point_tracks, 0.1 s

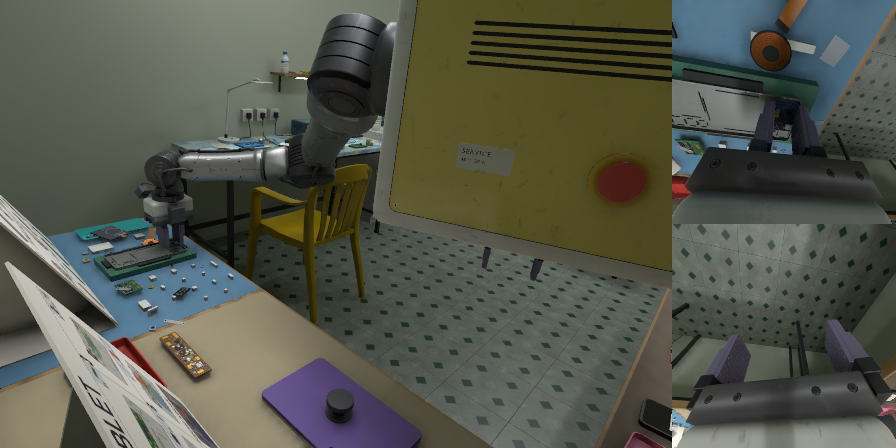R 397 98 945, -9 93 37, 91 22 -34, 94. L -393 36 981, -8 93 36, 69 -21 69, 23. Base. Camera 1310, 9 -93 -37
0: (521.5, 216.9, 0.901)
1: (482.6, 259.4, 0.965)
2: (535.2, 272.1, 0.926)
10: (166.7, 189.8, 0.938)
11: (178.6, 236.0, 0.996)
12: (160.9, 240.2, 0.966)
base: (0.000, 0.000, 0.000)

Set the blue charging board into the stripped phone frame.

0: (521.5, 216.9, 0.901)
1: (482.6, 259.5, 0.964)
2: (535.2, 272.2, 0.926)
10: (166.8, 190.1, 0.938)
11: (181.6, 235.6, 1.002)
12: (157.8, 241.3, 0.961)
